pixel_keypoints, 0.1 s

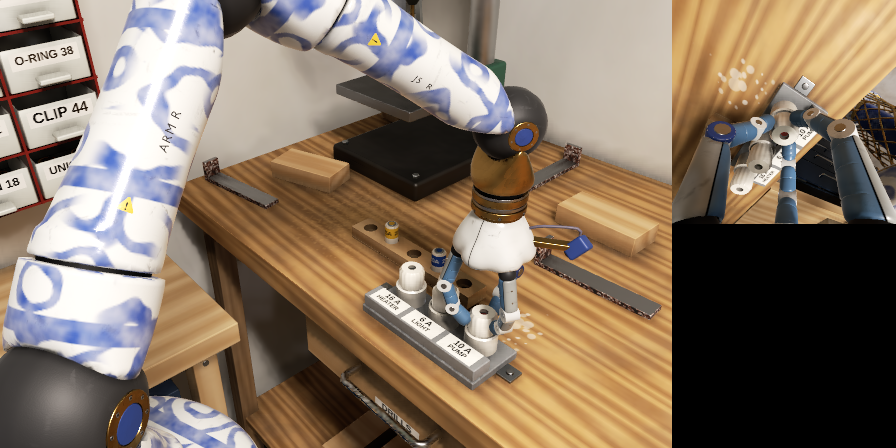R 183 111 759, 3 85 53, -74 38 -56, 27, tips 0 -20 146, 20 4 146, -17 17 146. Base. Camera 1445, -4 -85 -53

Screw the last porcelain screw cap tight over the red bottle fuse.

R657511499656626492637640508t500512495i476502490m512478490 B500500500
